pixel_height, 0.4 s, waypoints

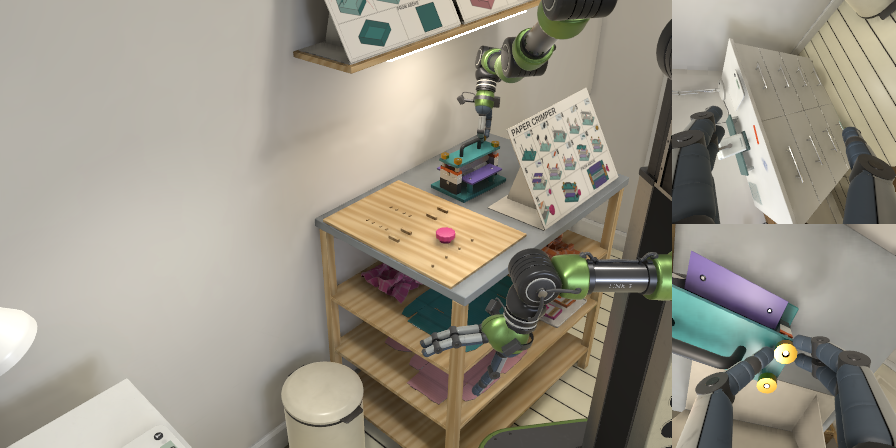R 416 859 1884, 1 100 4, 33 -4 94, 21, tips 0 -19 145, 12 18 146, -12 19 146. L 170 858 869, -76 65 -1, 65 76 1, 126, tips 0 75 145, 12 -74 147, -12 -74 147. Base. Camera 996, -3 52 85, 100 6 0

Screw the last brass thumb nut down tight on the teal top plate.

R481135137500582500480t500515494i500488496m500489496 L454367139i500500500m500500500 B500500500
